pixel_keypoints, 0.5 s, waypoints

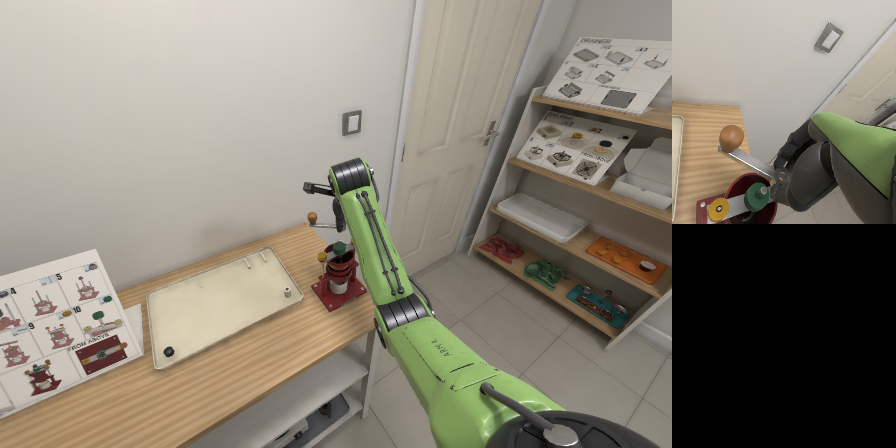R 12 0 741, -8 79 61, 15 -60 79, 17, tips 15 31 124, 24 62 125, 6 64 125, -10 43 56. Base. Camera 1581, 0 -80 -61

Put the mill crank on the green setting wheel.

R507453516502512527502504509t501521493i498491497m500488495r500500500 B500500500
